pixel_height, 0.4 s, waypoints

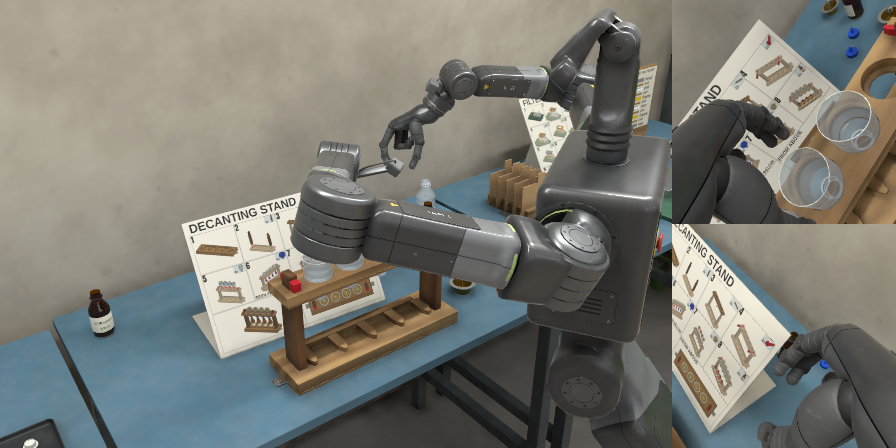R 123 583 1449, -16 93 -32, -87 2 49, 44, tips 15 17 124, 24 76 125, 6 76 126, -10 40 66, -22 39 60. L -6 627 1185, 2 100 -1, 10 -1 -100, 78, tips 15 0 124, 23 -93 126, 6 -94 126, -10 -40 65, -22 -39 60. Base. Camera 910, -2 45 89, 100 4 0

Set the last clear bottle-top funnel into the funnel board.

R407162268520516482501t500500500i500500500m500500500r500500500l500500500 L332237308509465488499t500500500i500500500m500500500r500500500l500500500 B500500500
